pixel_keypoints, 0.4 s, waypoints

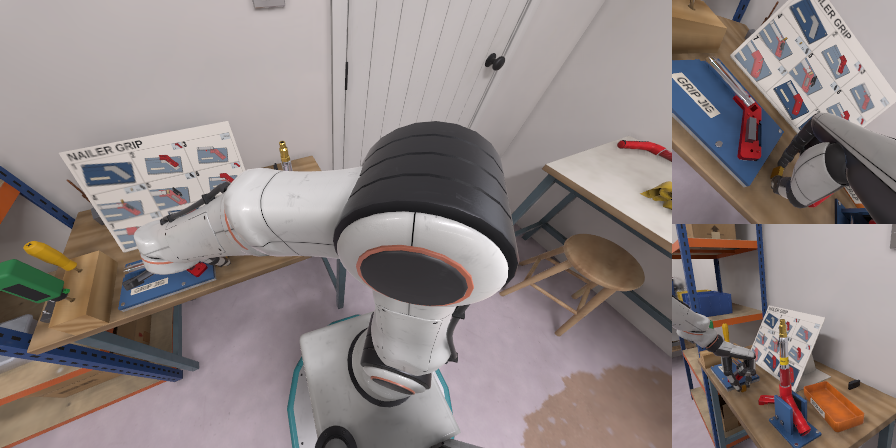R -329 93 673, 14 54 83, -50 -68 53, 4, tips 21 48 176, 23 84 178, 10 62 95, -14 58 84, -30 57 76. Base. Camera 615, 0 -62 -78

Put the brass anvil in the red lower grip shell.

R348500447378538458378531452t501511497i501490497m500501495r499502495l500501496 B500500500
